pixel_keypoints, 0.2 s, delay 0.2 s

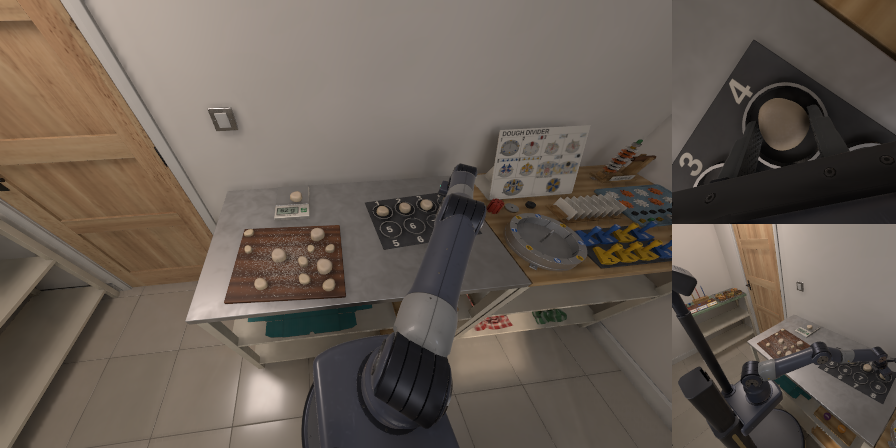R 504 -102 1008, 21 33 92, 88 35 -32, 50. Base. Head -10 48. Camera 707, 0 -67 -74

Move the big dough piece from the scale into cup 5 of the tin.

R619442488 B500500500
